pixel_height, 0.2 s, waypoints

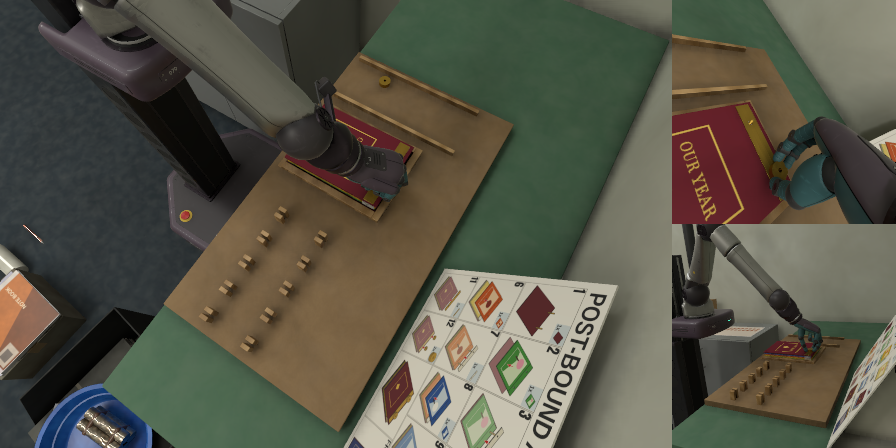R 54 636 309, 0 100 1, 100 0 3, 16, tips 15 30 124, 24 62 125, 7 61 125, -10 42 57, -22 41 52. Base. Camera 702, -4 94 34, 100 4 0

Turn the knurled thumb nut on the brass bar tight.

R377184066499576500485t502522493i498491497m500492497r500500500l500501499 B500500500
